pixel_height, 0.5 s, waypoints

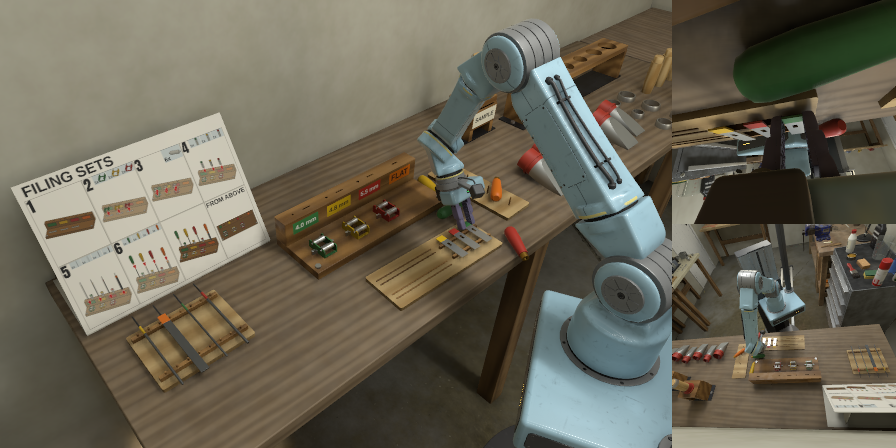R 281 792 967, 30 87 -40, 79 1 62, 19. Camera 819, -1 63 77, 100 1 0

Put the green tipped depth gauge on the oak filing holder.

R444208069518499514481
